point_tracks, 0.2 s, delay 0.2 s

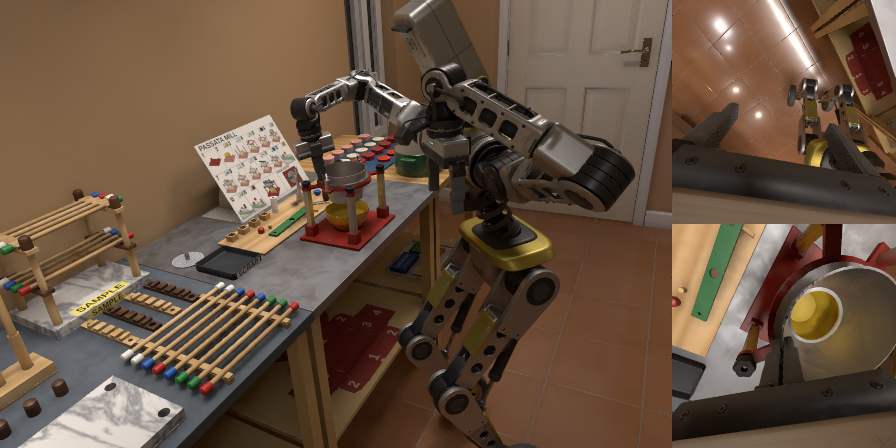R -43 -144 1532, 23 86 45, 94 -31 12, 2. L 206 -54 967, 10 90 43, -18 -41 90, 110. Base. Camera 709, -10 -90 -43
0: (310.7, 137.2, 1.478)
1: (317.3, 176.0, 1.531)
2: (324.2, 173.7, 1.533)
10: (443.4, 132.6, 0.916)
11: (432.1, 182.9, 1.026)
12: (457.6, 207.4, 0.909)
base: (0.000, 0.000, 0.000)

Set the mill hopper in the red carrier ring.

0: (310.7, 139.4, 1.480)
1: (317.7, 177.8, 1.533)
2: (324.0, 175.8, 1.536)
10: (443.4, 132.7, 0.916)
11: (432.2, 183.0, 1.026)
12: (457.6, 207.5, 0.909)
